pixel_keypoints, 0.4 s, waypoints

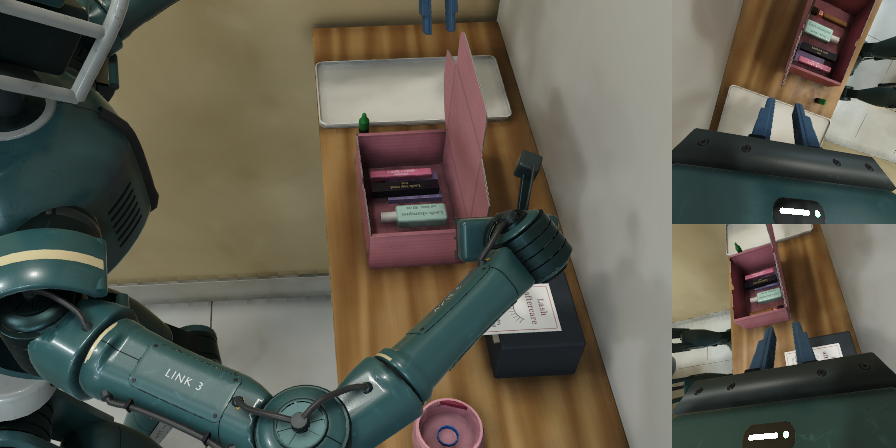R 189 8 1093, -5 -7 100, 100 -5 5, 24. L 156 -304 1326, 8 88 46, -98 15 -12, 26. Base. Camera 1007, 0 -66 -75

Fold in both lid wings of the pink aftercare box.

R672521500 L614112477596209480626207477 B500500500
